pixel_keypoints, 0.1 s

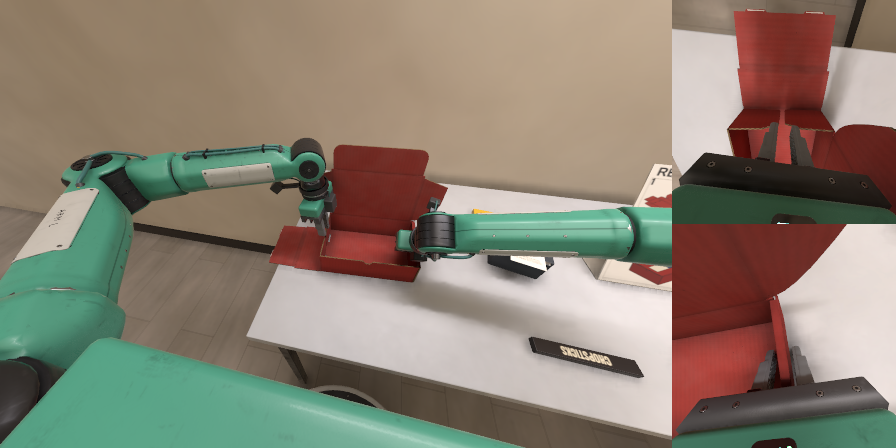R 213 70 648, 6 24 97, 99 11 -9, 24. L -34 11 616, 12 70 71, 29 -71 65, 18. Base. Camera 540, 0 -70 -72

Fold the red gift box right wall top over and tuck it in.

R582530515562538512578541512 L463449492478494487472506502 B500500500
